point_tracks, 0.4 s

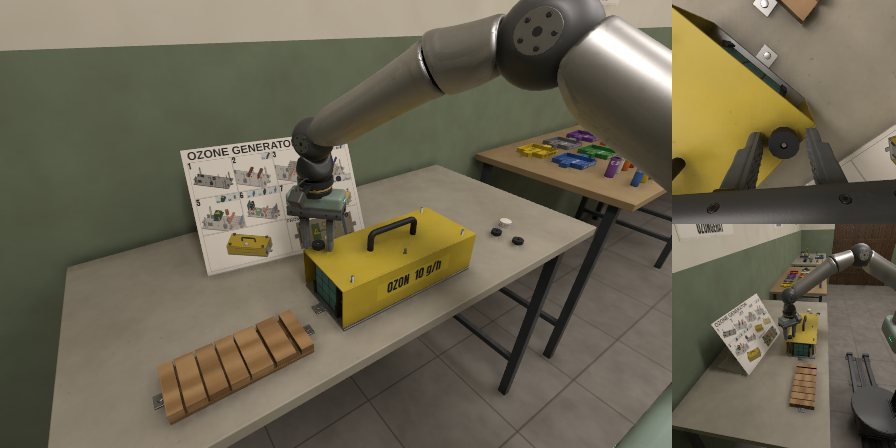R -37 41 716, 1 86 50, -97 -10 21, 40. Base. Camera 511, -1 -86 -51
0: (315.0, 190.6, 0.655)
1: (331.2, 243.9, 0.710)
2: (303.9, 240.7, 0.722)
base: (0.000, 0.000, 0.000)

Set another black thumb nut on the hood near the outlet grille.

0: (315.4, 184.4, 0.649)
1: (331.8, 238.6, 0.704)
2: (304.2, 235.5, 0.716)
